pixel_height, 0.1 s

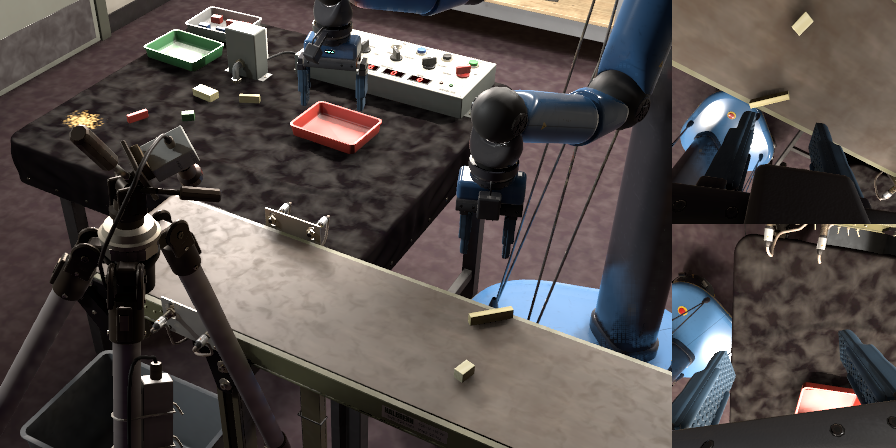R -17 847 1522, -1 100 -2, -98 -1 21, 94. L 212 867 1109, 0 100 0, -98 0 20, 51. Camera 1114, -1 60 80, 100 1 0

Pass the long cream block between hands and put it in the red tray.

R332099267 L485244247500550500500
